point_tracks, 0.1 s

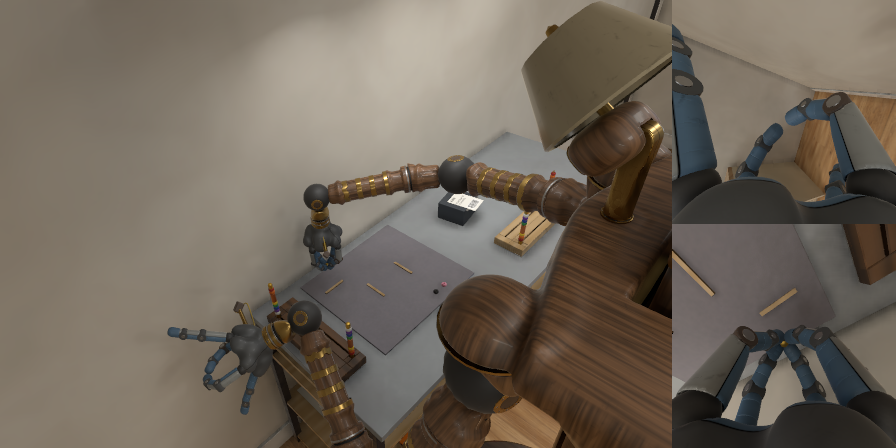R -31 135 1579, 10 77 64, -80 -32 51, 7, tips 0 -13 178, 13 1 178, -1 14 178, -13 -1 179. L -315 367 1122, -85 51 8, -13 -37 92, 12, tips 0 16 163, 144 0 159, 0 -16 163, -143 0 160. Base. Camera 2023, -10 -77 -63
0: (322.0, 236.4, 1.502)
1: (329.2, 264.2, 1.572)
2: (322.8, 261.3, 1.586)
3: (0.000, -0.013, 0.178)
4: (0.013, 0.001, 0.178)
5: (-0.001, 0.014, 0.178)
6: (-0.013, -0.001, 0.179)
10: (246.2, 350.5, 1.112)
11: (205.4, 370.5, 1.136)
12: (203.7, 379.4, 1.107)
13: (0.000, 0.016, 0.163)
14: (0.144, 0.000, 0.159)
15: (0.000, -0.016, 0.163)
16: (-0.143, 0.000, 0.160)
base: (0.000, 0.000, 0.000)

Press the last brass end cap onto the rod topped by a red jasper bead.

0: (336.1, 228.2, 1.507)
1: (341.9, 256.1, 1.577)
2: (337.4, 253.9, 1.588)
3: (0.000, 0.006, 0.166)
4: (-0.014, -0.001, 0.159)
5: (0.000, -0.013, 0.159)
6: (0.015, 0.001, 0.159)
10: (246.6, 350.2, 1.112)
11: (205.7, 370.2, 1.137)
12: (204.1, 379.1, 1.107)
14: (0.146, 0.000, 0.157)
15: (0.000, -0.015, 0.162)
16: (-0.147, 0.000, 0.156)
base: (0.000, 0.000, 0.001)
